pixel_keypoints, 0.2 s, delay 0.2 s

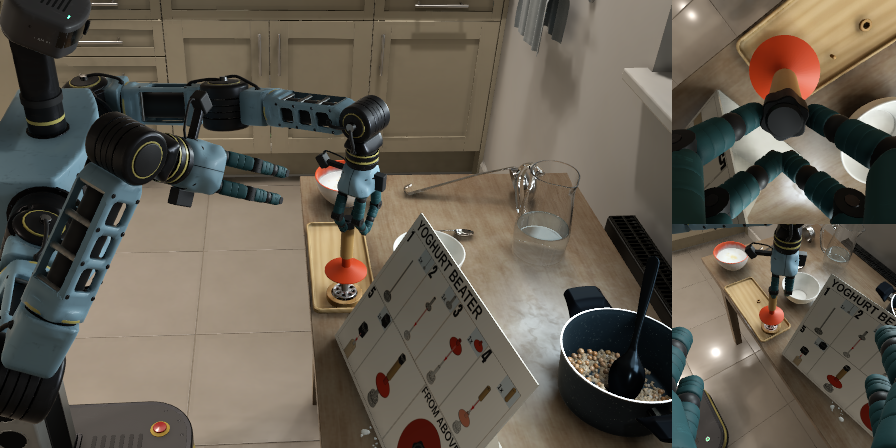R -136 -66 1062, 44 8 89, 87 21 -45, 112, tips 19 -66 131, 19 66 131, -19 66 131, -19 -66 131. L 40 0 1453, -4 82 58, 51 -48 71, 22, tips 18 19 130, 19 -19 130, -19 -6 130, -19 4 131. Base. Camera 1778, 3 -82 -58

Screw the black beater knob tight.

R348407500364414500441441500 L521426500523503494512509506t500480492i500532483m500529480r500469478 B500500500
